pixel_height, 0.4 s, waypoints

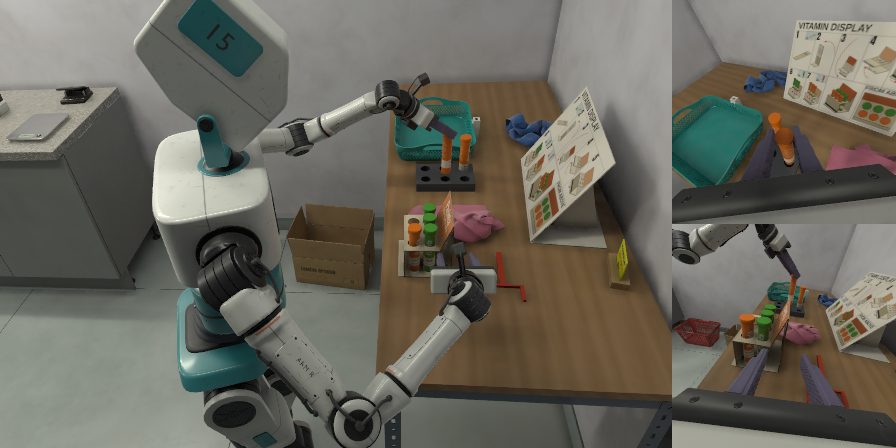R 214 843 892, 9 42 90, 100 -2 -9, 60. L 267 764 1352, 69 64 33, 43 0 -90, 32. Base. Camera 966, -5 63 78, 100 8 0

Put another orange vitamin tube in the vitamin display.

R455258123 L438125256498540494491 B500500500
